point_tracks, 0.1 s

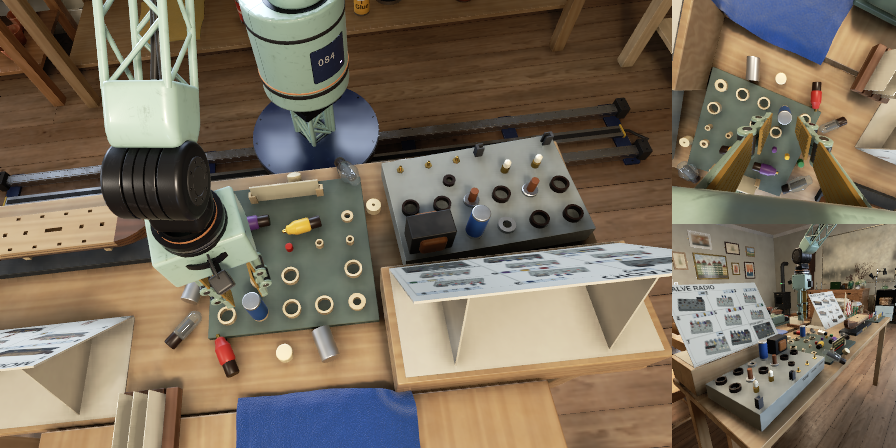R -160 112 776, 8 47 88, -94 33 -9, 48. Base. Camera 880, -8 -47 -88
0: (220.7, 260.6, 0.671)
1: (260.7, 281.3, 0.779)
2: (222.9, 295.1, 0.773)
base: (0.000, 0.000, 0.000)

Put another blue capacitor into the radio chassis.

0: (224.5, 265.5, 0.687)
1: (262.4, 285.5, 0.796)
2: (225.4, 299.2, 0.789)
